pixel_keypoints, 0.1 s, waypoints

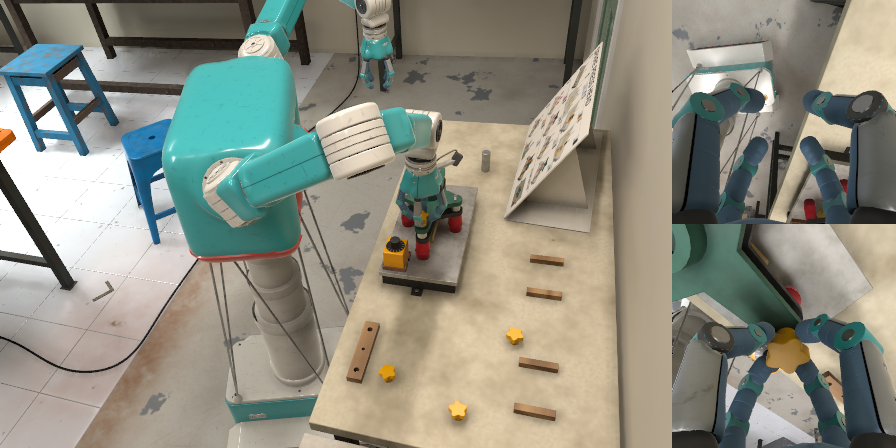R 179 -19 1240, 11 74 67, -27 67 -69, 24, tips 0 -18 123, 20 0 123, 0 19 123, -21 0 123. L 114 -383 1587, 12 75 65, 76 -49 43, 41, tips 0 27 123, 27 0 123, 0 -27 123, -27 0 124. Base. Camera 983, -13 -74 -66

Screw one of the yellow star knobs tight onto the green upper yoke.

R583416499586478496583492503t500509496i489503496m499489495r515503494 L538221500550278502532293500t500500501i501500500m500500500r500500500 B499500499
